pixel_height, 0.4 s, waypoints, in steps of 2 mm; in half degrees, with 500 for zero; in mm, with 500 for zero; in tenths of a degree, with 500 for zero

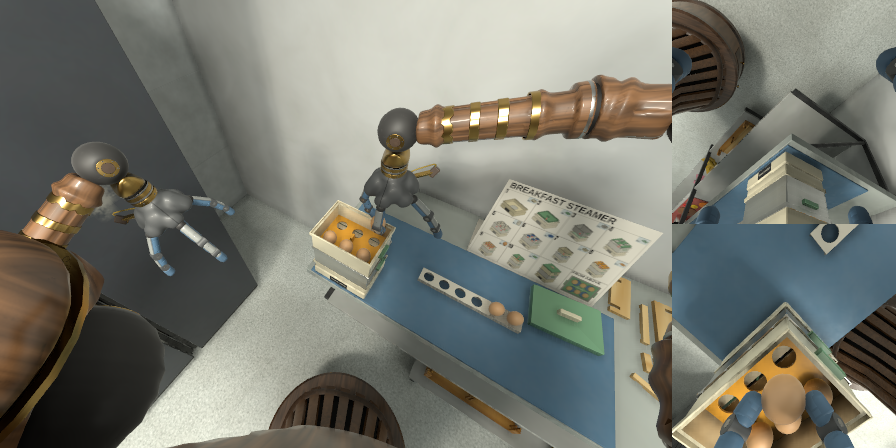R 147 569 458, 8 100 2, -51 6 -86, 161, tips 0 -142 158, 140 0 160, 1 39 179, -40 0 180. L -378 596 404, 27 96 3, -76 20 62, 195, tips 0 110 179, 110 0 179, 0 -110 179, -110 0 179. Base. Camera 1691, 0 79 61, 100 0 0

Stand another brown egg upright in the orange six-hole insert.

R385223547504496498486t500500500i500500500m497495498r507504498 L200238547 B500500500
